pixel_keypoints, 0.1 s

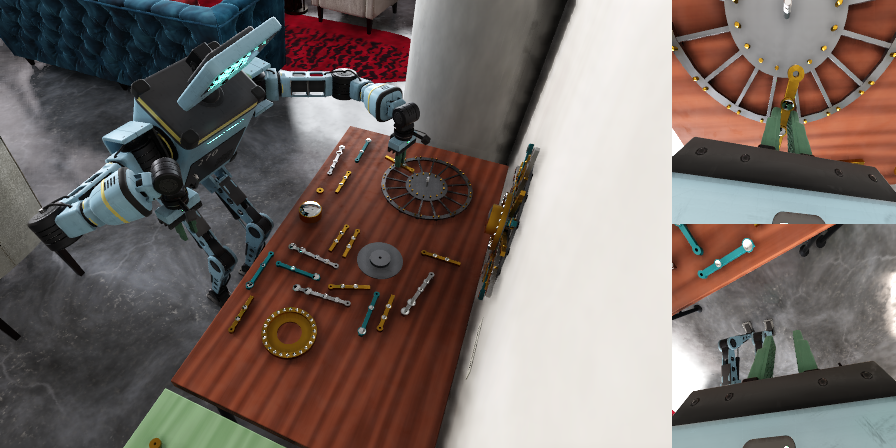R -416 23 1223, 1 68 74, -58 61 -55, 26. L 237 -229 1619, 0 68 74, -67 55 -50, 11. Base. Camera 1120, 0 -67 -74

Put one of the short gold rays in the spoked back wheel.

R341466500 L569371516564411517567407513
